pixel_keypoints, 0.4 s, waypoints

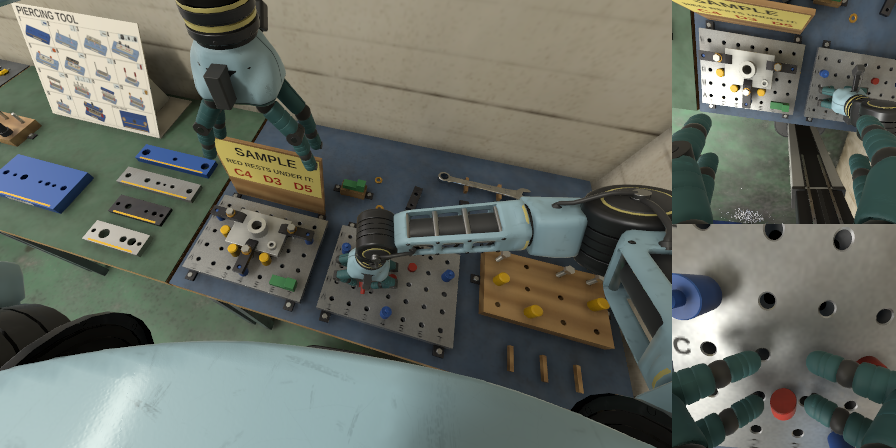R 65 126 632, 0 49 87, 99 13 -7, 29, tips 19 -23 109, 19 22 109, -19 23 109, -19 -23 109. L -95 -102 352, 0 49 87, 99 13 -7, 112, tips 19 66 131, 19 -66 131, -19 -66 131, -19 66 131. Base. Camera 634, 0 -49 -87

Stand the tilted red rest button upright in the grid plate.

R532551503520578503533582504t500507499i500493500m500494500r500507500 L395236500476390500378374500 B500500500
